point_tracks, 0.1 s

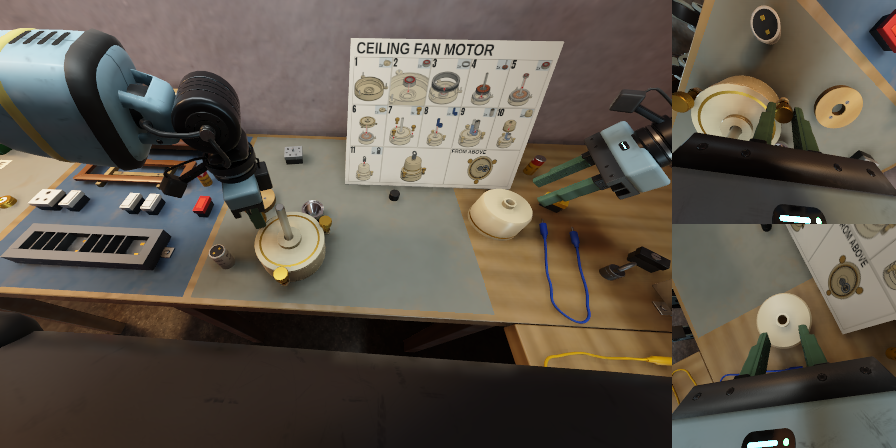R 395 -65 423, -48 36 80, 30 -79 54, 40. L -154 -16 441, -1 56 83, -35 -78 52, 23. Base. Camera 1245, 0 -57 -82
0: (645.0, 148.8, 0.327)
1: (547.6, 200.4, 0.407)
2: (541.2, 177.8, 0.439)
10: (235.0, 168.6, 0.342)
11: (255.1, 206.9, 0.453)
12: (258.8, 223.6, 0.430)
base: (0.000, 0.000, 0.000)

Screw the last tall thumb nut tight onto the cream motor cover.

0: (645.0, 148.7, 0.327)
1: (547.8, 200.5, 0.407)
2: (541.2, 177.8, 0.439)
10: (237.1, 169.8, 0.343)
11: (260.4, 211.8, 0.448)
12: (256.9, 220.1, 0.437)
